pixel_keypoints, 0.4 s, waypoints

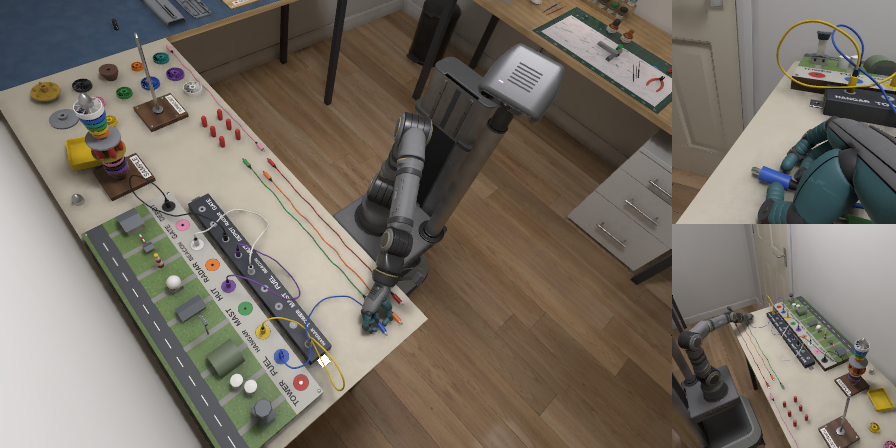R 109 257 1031, 24 88 40, -84 40 -38, 7, tips 15 25 91, 15 54 92, 5 36 62. Base. Camera 987, 13 -53 -84

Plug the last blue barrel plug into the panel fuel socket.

R533595505t500501500i500498500m500500500
